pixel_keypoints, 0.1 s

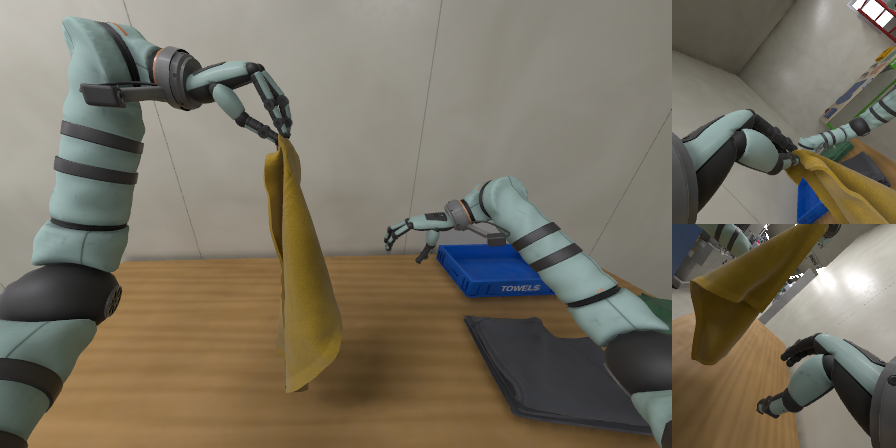R 150 62 492, -37 81 45, -91 -41 -1, 60, tips 12 3 105, 17 75 105, 4 76 105. L -72 -121 291, 64 69 35, -77 59 24, 0, tips 13 -30 105, 19 -42 105, 4 -41 106. Base. Head 0 18. Camera 608, 0 -91 -42

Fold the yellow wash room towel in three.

Rt500499500i500500500m500500500 L366227499t503469485i496521488m500511493 B500500500
